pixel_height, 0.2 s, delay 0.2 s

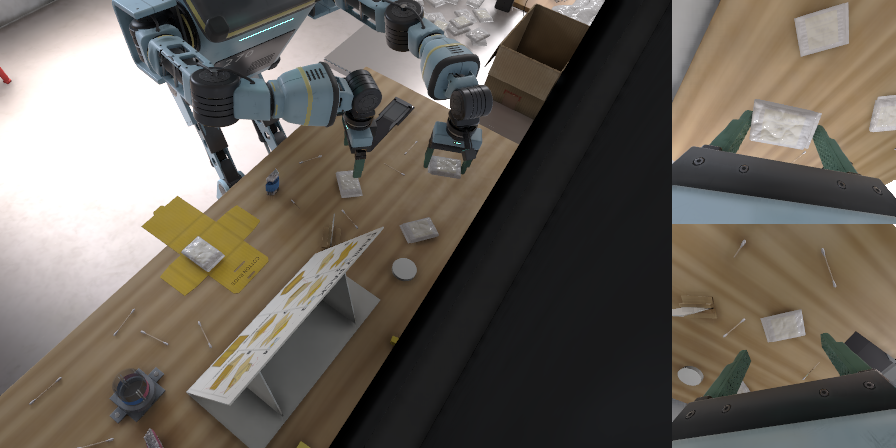R 117 932 850, 1 100 0, -19 1 98, 98. L 351 934 840, -1 100 0, -99 -1 15, 83. Base. Camera 1048, 7 82 57, 100 -8 0

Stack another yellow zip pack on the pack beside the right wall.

R349176039500500500497 L444164113500500500497
